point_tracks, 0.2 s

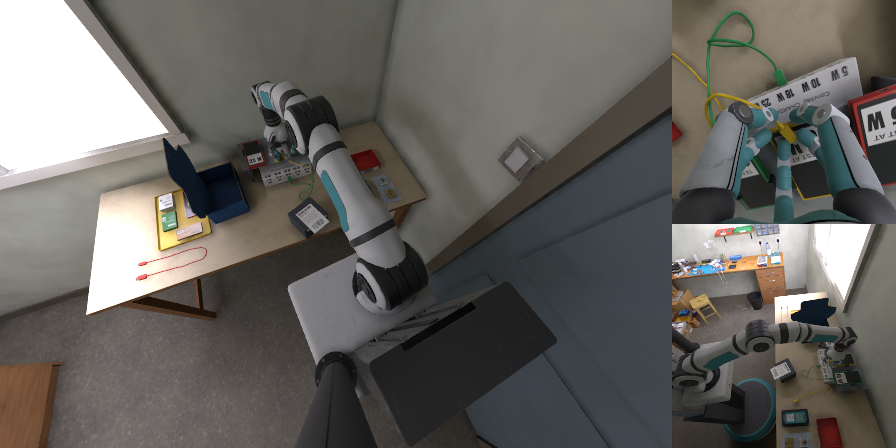R -224 -300 969, 7 56 83, -55 -67 50, 33, tips 0 -25 147, 23 -7 147, 15 19 146, -14 19 146, -23 -7 147. Base. Camera 1692, 0 -46 -89
0: (275.1, 128.7, 0.870)
1: (285.9, 157.0, 0.956)
2: (280.7, 150.7, 0.983)
3: (0.000, -0.025, 0.147)
4: (0.023, -0.007, 0.147)
5: (0.015, 0.019, 0.146)
6: (-0.014, 0.019, 0.146)
7: (-0.023, -0.007, 0.147)
base: (0.000, 0.000, 0.000)

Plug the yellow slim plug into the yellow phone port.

0: (275.3, 129.2, 0.869)
1: (286.7, 157.7, 0.954)
2: (280.5, 150.8, 0.983)
4: (0.024, -0.007, 0.147)
5: (0.016, 0.024, 0.147)
6: (-0.016, 0.024, 0.147)
7: (-0.024, -0.008, 0.147)
